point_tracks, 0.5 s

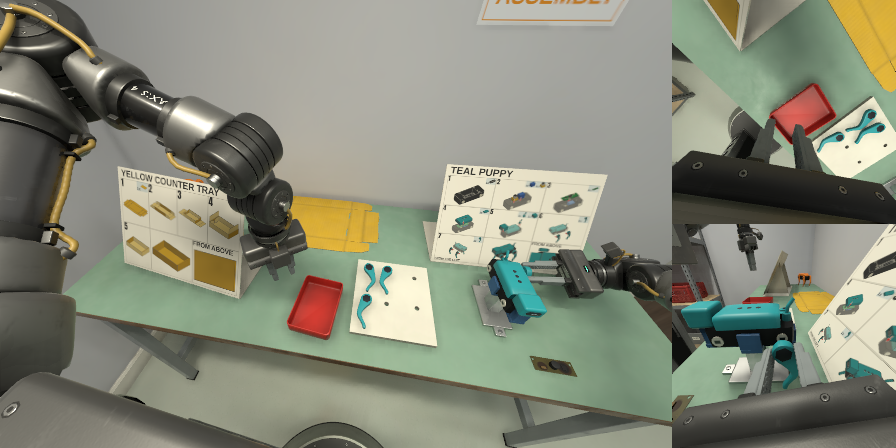R 495 124 606, -96 3 27, 13 -81 58, 29. L -115 102 512, -1 69 73, 90 -31 30, 25. Base. Camera 606, 0 -73 -68
0: (586.6, 272.6, 0.573)
1: (531.5, 280.5, 0.592)
2: (525.0, 263.0, 0.620)
10: (271.5, 233.9, 0.425)
11: (292.0, 266.1, 0.519)
12: (271.7, 274.0, 0.505)
base: (0.000, 0.000, 0.000)

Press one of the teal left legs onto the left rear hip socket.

0: (585.3, 272.2, 0.573)
1: (529.6, 278.5, 0.594)
2: (524.5, 264.5, 0.617)
10: (271.4, 234.0, 0.424)
11: (291.9, 266.3, 0.519)
12: (271.6, 274.1, 0.505)
